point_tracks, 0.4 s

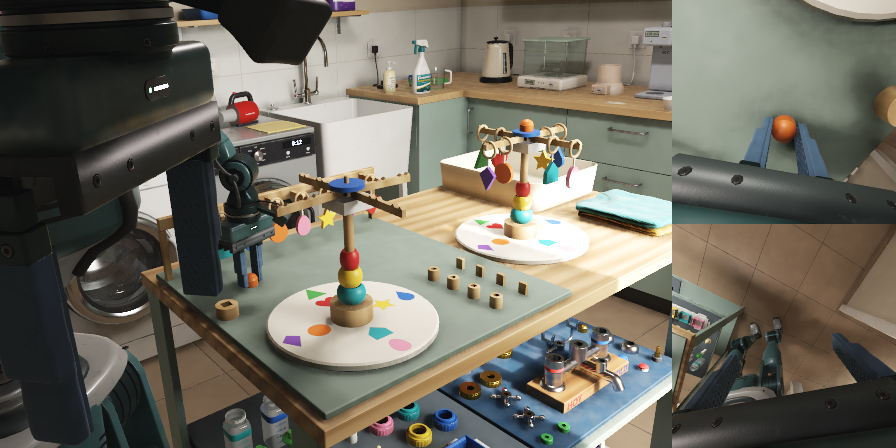R -87 47 280, 5 94 34, -23 34 -91, 110. L -166 103 1192, 5 94 34, -62 29 -73, 27. Base. Camera 1372, -5 -94 -34
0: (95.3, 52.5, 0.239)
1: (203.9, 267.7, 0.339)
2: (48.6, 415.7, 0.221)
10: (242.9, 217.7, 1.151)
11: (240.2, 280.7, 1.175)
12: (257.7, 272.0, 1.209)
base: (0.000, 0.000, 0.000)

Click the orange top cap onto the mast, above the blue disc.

0: (96.4, 52.6, 0.239)
1: (204.5, 267.6, 0.339)
2: (49.8, 415.5, 0.221)
10: (242.0, 208.3, 1.145)
11: (244.4, 269.4, 1.178)
12: (251.9, 265.8, 1.193)
